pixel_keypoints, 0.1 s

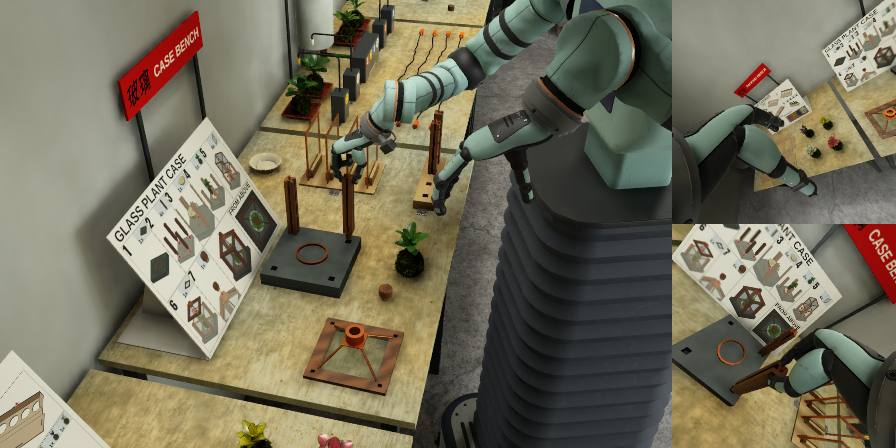R 24 -93 1454, 3 80 60, -96 -15 24, 7, tips 14 26 104, 13 53 105, 6 38 53. L 165 -28 803, 3 79 61, 100 -7 5, 81, tips 13 10 103, 18 -89 104, 3 -89 105. Base. Camera 1007, -2 -79 -61

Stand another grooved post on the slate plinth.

R510357504515436504506433503t501512497i502488496m500499501 L658317500690456500602465500
